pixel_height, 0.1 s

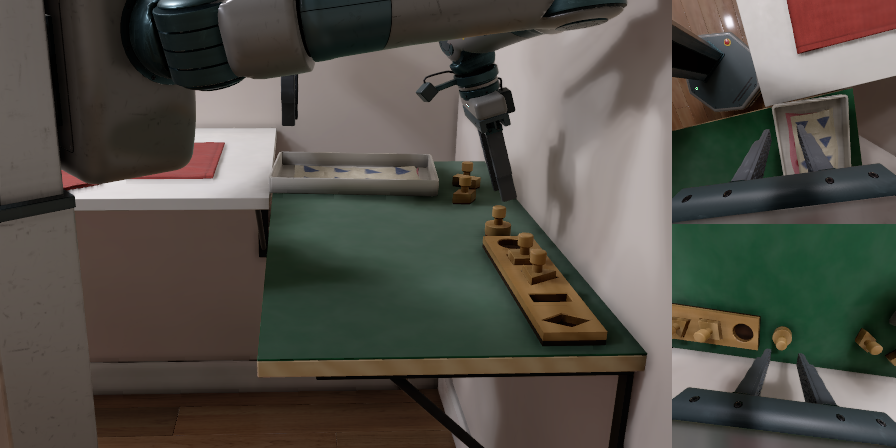R 280 384 1275, 30 95 2, -5 -1 100, 48. L -85 319 1518, 0 100 0, 4 0 100, 48. Base. Camera 466, 0 33 94, 100 -1 0

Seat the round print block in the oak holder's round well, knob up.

R499205052499499500500 L289115147 B500500500
